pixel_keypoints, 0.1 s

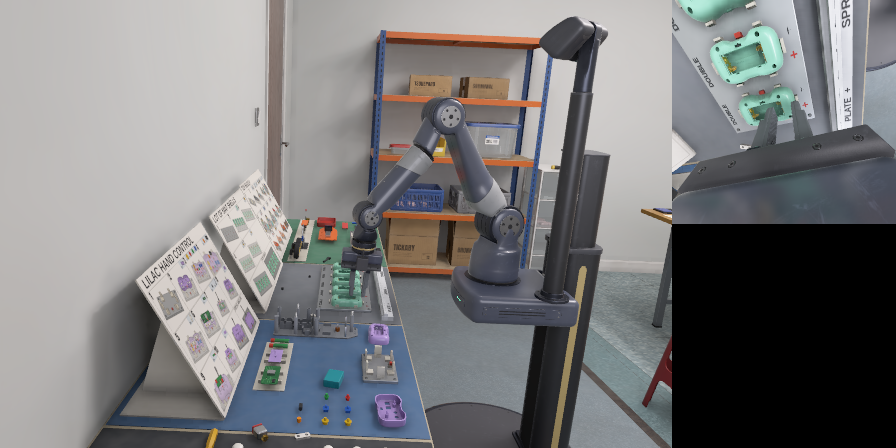R 60 191 1506, -11 96 24, 99 11 2, 23. Base. Camera 582, 4 -97 -24

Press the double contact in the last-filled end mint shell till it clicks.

R510537500502597501517597500 B500500500
